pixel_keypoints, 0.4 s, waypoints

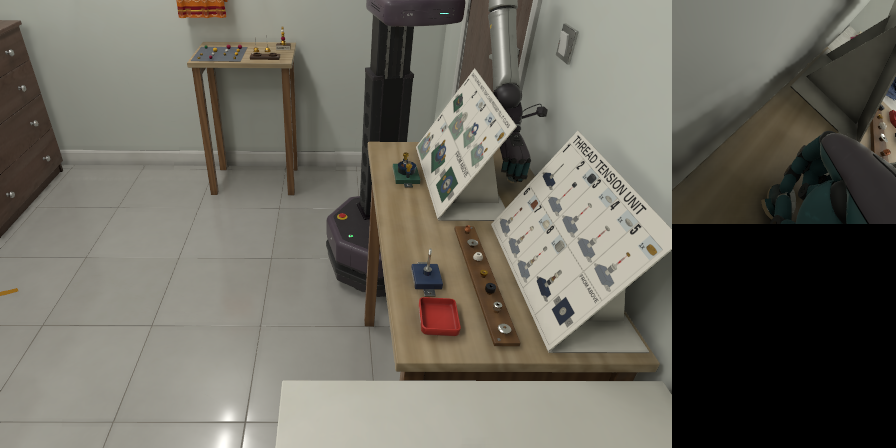R 513 -127 1470, -1 83 56, 14 56 -82, 0, tips 17 36 106, 19 53 108, 6 44 69, -10 41 61, -21 40 55. Base. Camera 1563, 1 -82 -57

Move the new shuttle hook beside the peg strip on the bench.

R686371496675427497678432497t501503499i501497499m500500500r500500499l500500499 B500500500
